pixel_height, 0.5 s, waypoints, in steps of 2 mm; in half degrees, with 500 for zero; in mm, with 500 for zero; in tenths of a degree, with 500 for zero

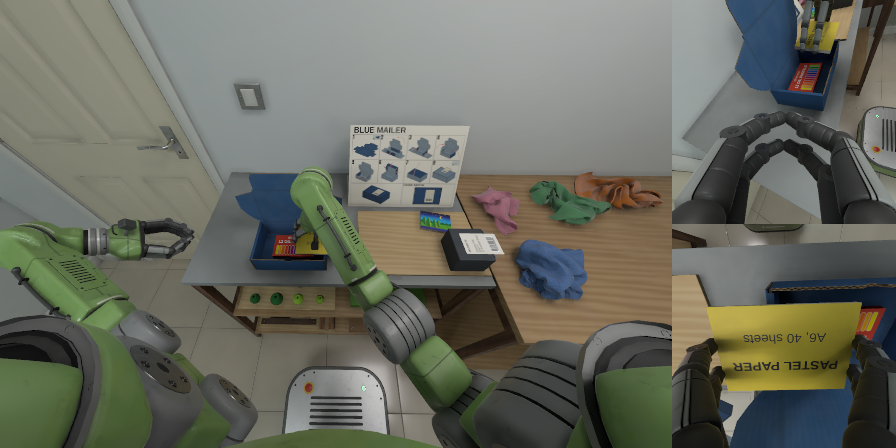R -46 572 398, 1 98 21, -100 1 2, 126, tips 18 -79 144, 18 81 143, -18 81 142, -18 -79 144. L -404 501 344, 68 57 47, 34 32 -88, 0, tips 18 8 146, 18 -5 146, -18 -6 146, -18 7 146. Base. Camera 1536, 0 79 61, 100 0 0

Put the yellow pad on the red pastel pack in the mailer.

R289231482500500501500t500515505i500472508m500481506r500525507 L185236517t500497500i500504498m500503498r500497499 B500500500
